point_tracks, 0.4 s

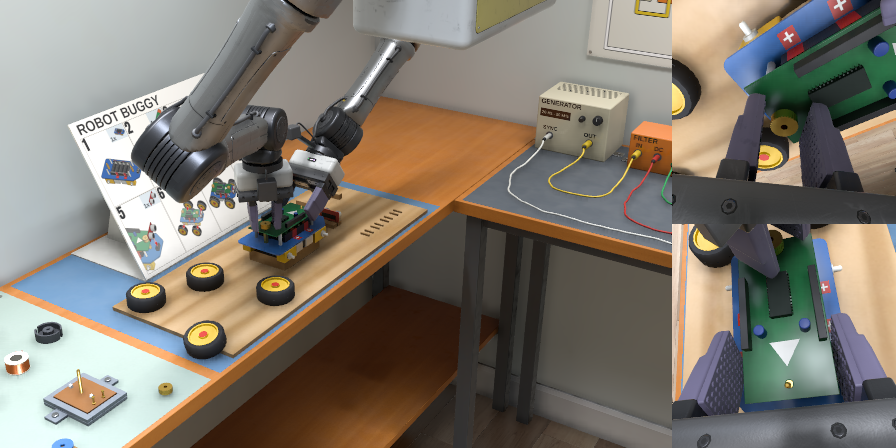R -75 -34 1726, -45 82 -36, -83 -24 50, 63. L -125 -7 1656, 1 90 44, 97 -11 20, 28. Base. Camera 1672, -1 -90 -44
0: (324.1, 153.0, 1.769)
1: (313.0, 209.9, 1.706)
2: (276.3, 199.5, 1.747)
10: (261.4, 155.9, 1.603)
11: (277.7, 217.7, 1.661)
12: (250.6, 220.6, 1.651)
base: (0.000, 0.000, 0.000)

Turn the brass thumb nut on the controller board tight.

0: (324.2, 152.9, 1.769)
1: (309.5, 208.8, 1.710)
2: (279.7, 200.4, 1.743)
10: (261.2, 155.8, 1.603)
11: (273.2, 214.2, 1.673)
12: (254.9, 223.9, 1.639)
